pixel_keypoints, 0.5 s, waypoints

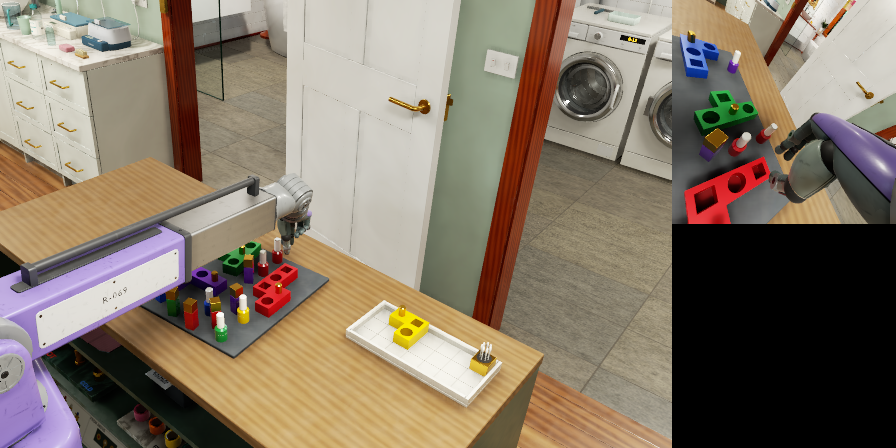R -118 49 1577, -5 86 51, -2 -51 86, 24, tips 15 29 122, 24 67 123, 6 67 123, -8 32 78, -18 32 71. Base. Camera 982, 5 -85 -52

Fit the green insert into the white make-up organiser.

R421449524426520524416507522t500500500i500500500m500500500r500500500l500500500 B500500500
